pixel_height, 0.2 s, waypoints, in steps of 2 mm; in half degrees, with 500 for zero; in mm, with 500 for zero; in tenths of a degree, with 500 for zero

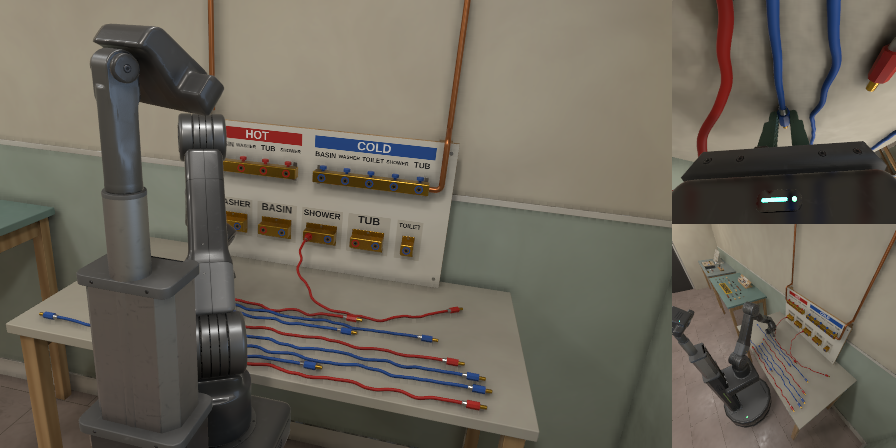R -392 712 1331, -48 87 15, -29 0 -96, 16. Base. Camera 1531, 2 34 94, 100 -6 0

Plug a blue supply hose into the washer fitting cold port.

R186287414500502500484 B500500500
